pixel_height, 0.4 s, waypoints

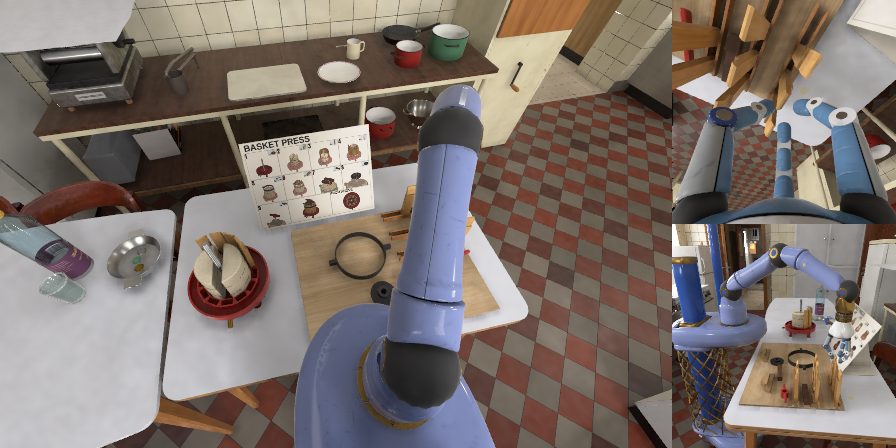R 304 639 642, 0 100 -1, -22 1 97, 25, tips 0 -21 147, 18 10 146, -18 10 146. Base. Head -13 54. Camera 833, 0 81 58, 100 0 0

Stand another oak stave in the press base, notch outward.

R428185151502500500499i499500500m500500500 B500500500
